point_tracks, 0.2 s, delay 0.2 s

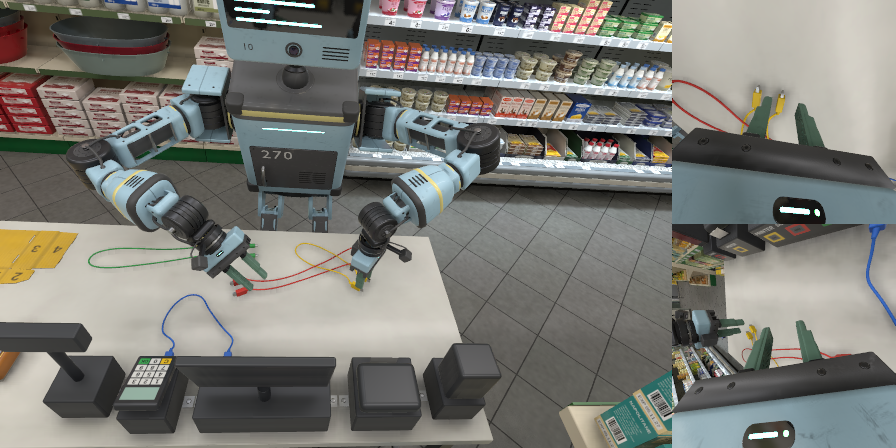R -188 129 824, 62 69 37, -77 64 10, 34. L 74 146 948, -10 73 68, -53 54 -65, 34. Base. Camera 1665, 9 -73 -68
0: (215.8, 244.0, 0.779)
1: (263.0, 271.1, 0.822)
2: (245.9, 285.4, 0.827)
10: (370.2, 247.3, 0.867)
11: (357.7, 284.2, 0.931)
12: (367.4, 271.4, 0.966)
base: (0.000, 0.000, 0.000)

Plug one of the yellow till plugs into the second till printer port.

0: (215.7, 241.0, 0.787)
1: (266.5, 260.7, 0.831)
2: (252.2, 276.8, 0.840)
10: (370.2, 247.4, 0.867)
11: (357.8, 284.4, 0.931)
12: (367.3, 271.6, 0.966)
